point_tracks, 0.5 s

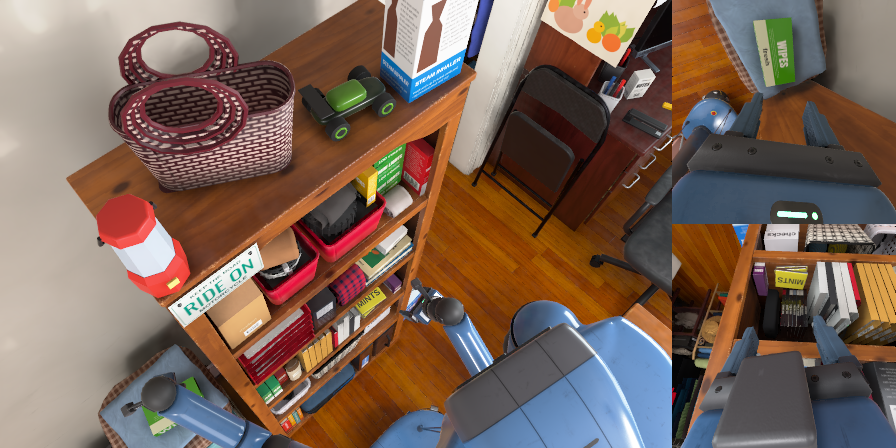R 237 242 1653, -30 3 95, -63 74 -22, 80. L -430 446 1411, -16 30 94, -23 -94 26, 57. Camera 2627, -2 -48 -87
0: (430.5, 306.2, 1.539)
1: (422.0, 289.2, 1.664)
2: (402.4, 314.3, 1.642)
10: (164.3, 392.9, 1.298)
11: (168.7, 378.1, 1.421)
12: (173.1, 408.1, 1.401)

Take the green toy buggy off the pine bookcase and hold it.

0: (442.0, 274.9, 1.501)
1: (439.2, 254.2, 1.619)
2: (421.2, 282.2, 1.620)
10: (157.2, 401.2, 1.239)
11: (162.2, 373.7, 1.358)
12: (164.6, 404.6, 1.354)
